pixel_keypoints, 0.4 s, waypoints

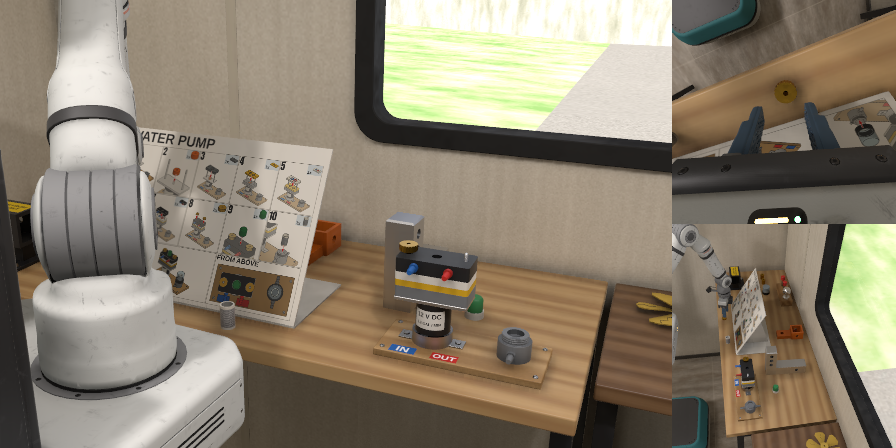R -349 87 1293, -1 95 32, -77 -21 60, 43. Base. Camera 566, 1 -94 -33

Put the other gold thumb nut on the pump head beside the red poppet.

R285511505302617505279602505 B500500500
